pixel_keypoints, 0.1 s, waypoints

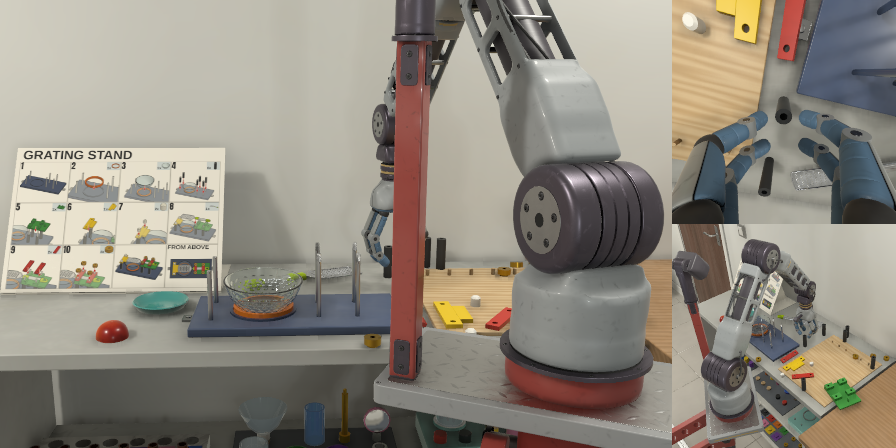R 111 61 1368, -1 98 22, -95 6 -30, 34, tips 18 -25 147, 18 25 146, -18 25 147, -18 -25 146. Base. Camera 1281, 0 -97 -22

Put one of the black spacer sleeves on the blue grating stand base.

R557468503571557503542561503t500500500i500500500m500500500r500500500 B500500501
